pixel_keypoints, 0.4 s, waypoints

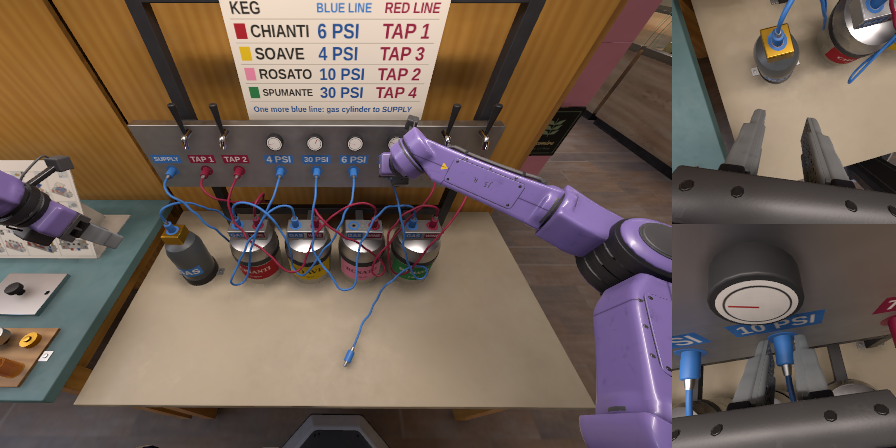R 148 -138 687, 0 -4 100, 100 0 0, 23. L -473 27 526, 15 40 90, 91 31 -29, 38. Base. Head 1 48. Camera 738, 0 -67 -74

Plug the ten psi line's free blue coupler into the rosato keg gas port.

R565408499543422499565422499 L200479501 B500500500
